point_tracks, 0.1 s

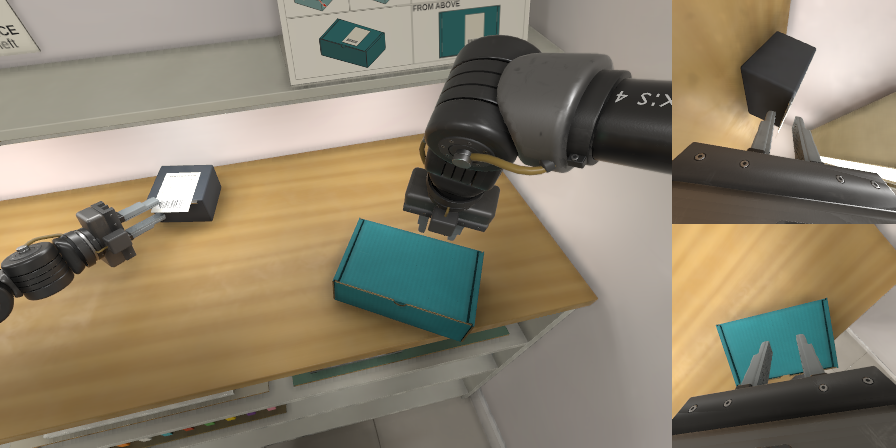R 161 6 551, 11 41 91, 93 27 -24, 35. L -367 -28 709, 57 -50 65, -2 -80 -60, 25. Base. Camera 1471, -2 -62 -79
0: (451.7, 189.3, 0.442)
1: (419.8, 222.4, 0.558)
2: (454.9, 231.9, 0.545)
10: (93.4, 241.0, 0.631)
11: (150.1, 200.0, 0.695)
12: (157.5, 218.5, 0.722)
base: (0.000, 0.000, 0.000)

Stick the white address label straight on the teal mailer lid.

0: (451.7, 189.3, 0.443)
1: (419.8, 222.3, 0.558)
2: (454.9, 231.8, 0.545)
10: (93.8, 240.9, 0.631)
11: (152.5, 205.1, 0.702)
12: (155.9, 213.4, 0.715)
